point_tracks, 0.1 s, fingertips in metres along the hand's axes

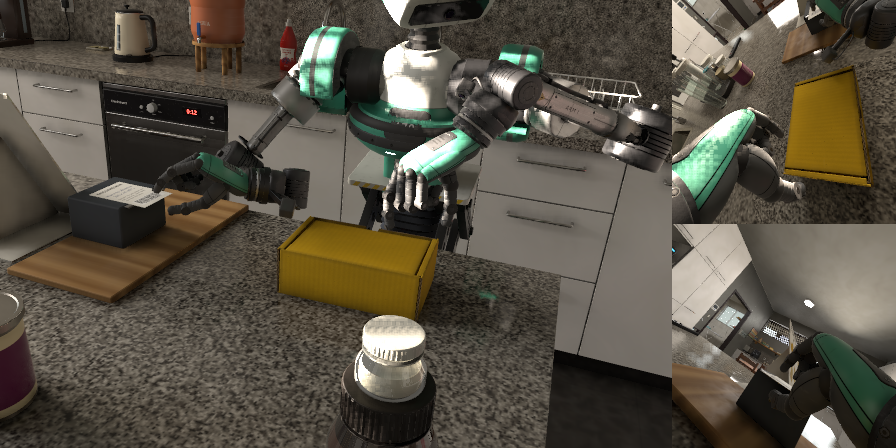R -283 -44 1015, -87 49 -3, -42 -78 -47, 16, tips 16 25 124, 15 69 125, 7 43 74, -10 40 66, -21 40 59. L 118 -7 864, -5 92 39, 98 -4 21, 48, tips 15 -4 124, 15 -89 125, 6 -44 74, -10 -40 66, -22 -39 60. Base. Camera 474, 5 -92 -40
0: (229.1, 162.3, 1.019)
1: (172.4, 205.5, 1.024)
2: (160.5, 188.2, 1.007)
3 thumb: (0.016, 0.025, 0.124)
4 index: (0.015, 0.069, 0.125)
5 middle: (0.007, 0.043, 0.074)
6 ring: (-0.010, 0.040, 0.066)
7 little: (-0.021, 0.040, 0.059)
10: (426.2, 136.4, 0.816)
11: (439.4, 217.2, 0.871)
12: (394.5, 219.1, 0.857)
13 thumb: (0.015, -0.004, 0.124)
14 index: (0.015, -0.089, 0.125)
15 middle: (0.006, -0.044, 0.074)
16 ring: (-0.010, -0.040, 0.066)
17 little: (-0.022, -0.039, 0.060)
base: (0.000, 0.000, 0.000)

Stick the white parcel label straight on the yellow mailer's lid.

0: (223.1, 164.5, 1.025)
1: (166.2, 206.9, 1.030)
2: (154.3, 189.3, 1.012)
4 index: (0.016, 0.069, 0.125)
7 little: (-0.022, 0.040, 0.059)
10: (426.3, 136.3, 0.816)
11: (439.6, 217.1, 0.871)
12: (394.6, 219.0, 0.856)
14 index: (0.015, -0.090, 0.126)
16 ring: (-0.010, -0.041, 0.065)
17 little: (-0.021, -0.039, 0.060)
